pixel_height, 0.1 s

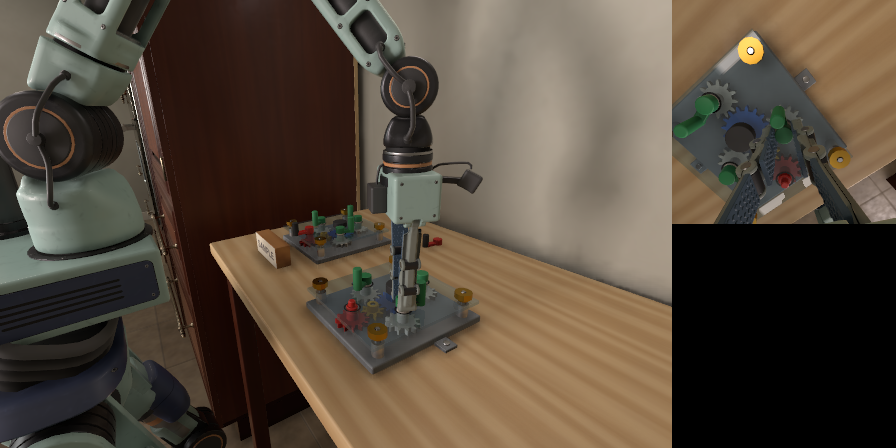R 89 263 450, 0 100 0, 11 0 -99, 21. Base. Camera 332, -1 32 95, 100 4 0

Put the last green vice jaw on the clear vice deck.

R403292067500500500491 B500500500
